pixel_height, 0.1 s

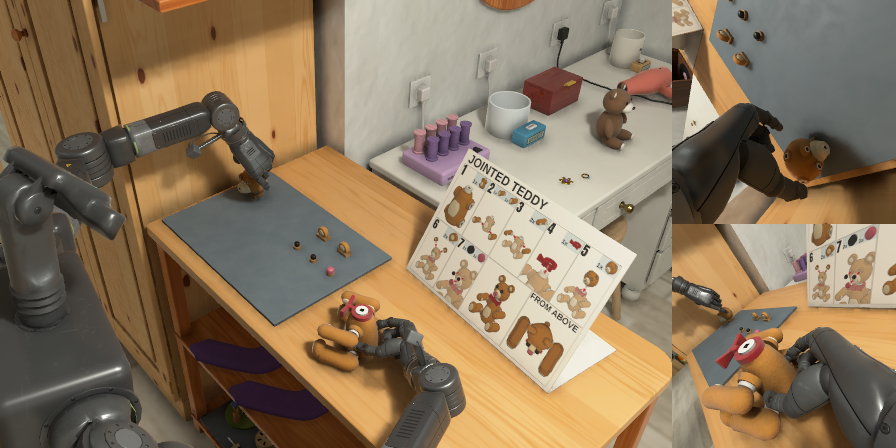R 57 987 937, -81 40 43, 46 -4 89, 28, tips 21 18 124, 15 77 126, 7 45 63, -10 43 56, -22 42 51. L -209 929 1428, -7 75 65, -71 -50 50, 56, tips 15 2 125, 15 -96 126, 7 -43 74, -10 -40 66, -22 -39 59. Base. Camera 1028, 0 61 80, 100 1 0

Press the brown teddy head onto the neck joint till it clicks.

R368337040500500500485t500519496i501483497m500500500r500500500l500500500 L253174087501500499499i500500500m500500499r500500499l500500500 B500500500
